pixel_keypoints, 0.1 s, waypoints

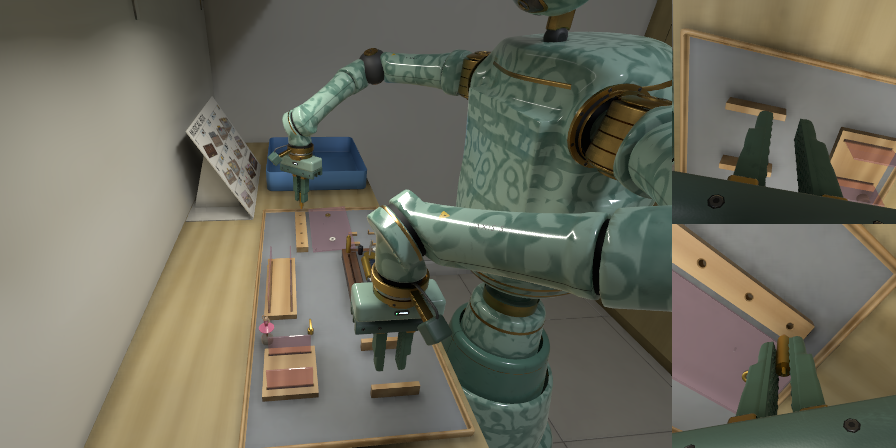R -97 -76 1115, -3 87 49, -84 -29 47, 11. L 75 189 554, -2 87 49, -99 4 -10, 20. Base. Camera 570, 3 -87 -49

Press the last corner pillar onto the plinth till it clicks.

R502403417504470423497467419 L561600498538701500566698499 B499500500
